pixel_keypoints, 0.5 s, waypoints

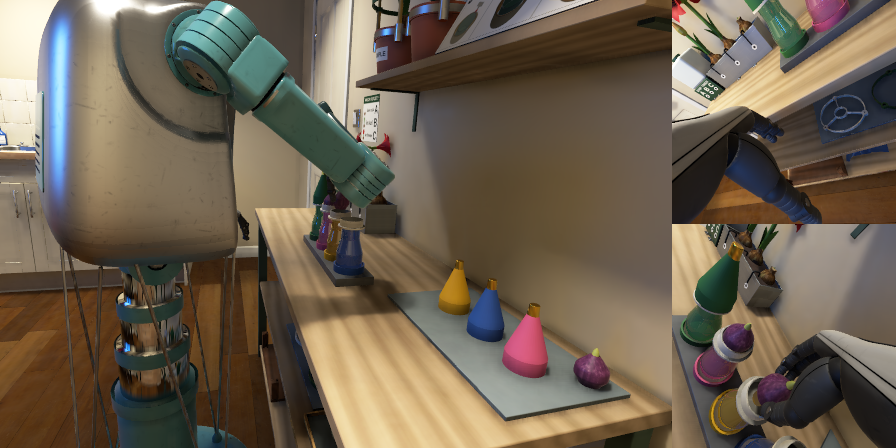R 14 -75 1029, -5 97 23, 72 -13 69, 38, tips 15 19 124, 21 71 125, 4 72 125. L -339 48 1207, -5 97 24, -77 11 -63, 96, tips 15 12 123, 21 -106 124, 4 -106 125. Base. Camera 368, 5 -97 -24

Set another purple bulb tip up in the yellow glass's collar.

R507398503499465509509463499t501508499i499494499m500498499 L393466500
